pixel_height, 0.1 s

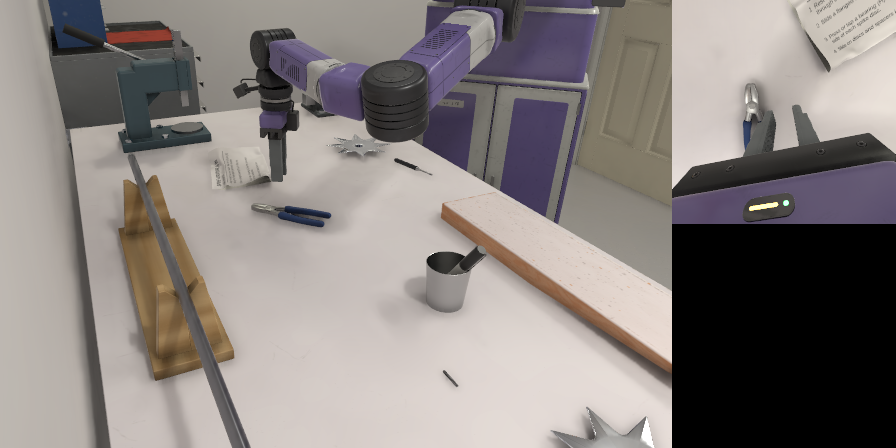R -120 469 1122, 0 100 0, 12 0 99, 28. Camera 541, 0 47 88, 100 -1 0

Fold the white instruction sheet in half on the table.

R272164069500480500486
